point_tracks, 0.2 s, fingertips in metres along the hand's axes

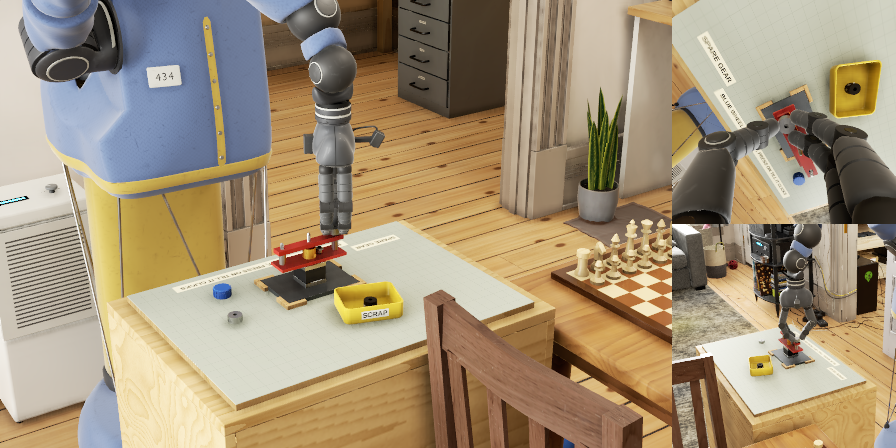R -3 -9 1913, 1 92 40, 7 40 -91, 12, tips 0 -18 176, 15 17 178, -15 17 178. Camera 894, -1 -91 -41
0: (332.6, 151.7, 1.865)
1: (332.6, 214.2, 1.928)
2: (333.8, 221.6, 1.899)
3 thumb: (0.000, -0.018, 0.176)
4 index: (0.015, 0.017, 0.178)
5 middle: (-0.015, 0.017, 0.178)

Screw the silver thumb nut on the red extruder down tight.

0: (332.9, 152.6, 1.865)
1: (335.8, 216.5, 1.922)
2: (331.7, 220.9, 1.905)
3 thumb: (0.000, -0.013, 0.174)
4 index: (0.015, 0.012, 0.176)
5 middle: (-0.015, 0.011, 0.177)
